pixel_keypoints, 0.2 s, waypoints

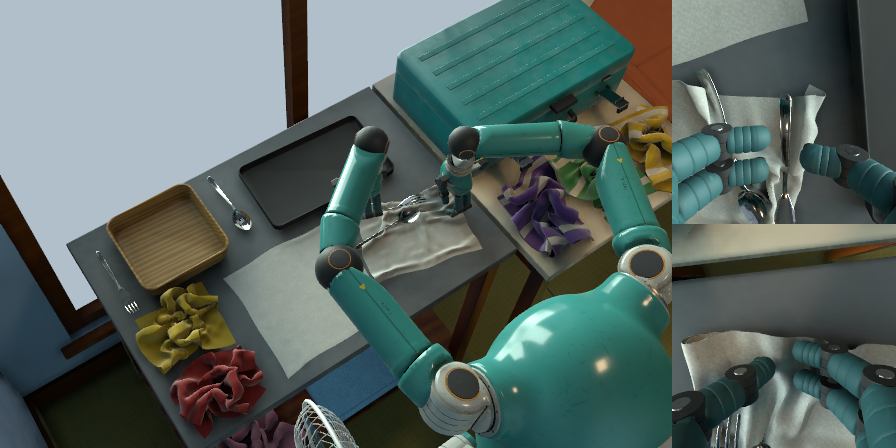R 272 -48 1996, -2 54 84, 52 72 -45, 12, tips 0 -15 145, 12 14 146, -12 14 146. L 66 -45 1936, -3 53 85, -28 -82 50, 18, tips 0 19 129, 12 -17 130, -12 -17 130. Base. Camera 2466, 2 -52 -85

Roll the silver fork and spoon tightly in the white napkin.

R619426503608462503617479502t500496502i500502501m500500500 L531425500525462499529478501t500500500i500500500m500500500 B500500500
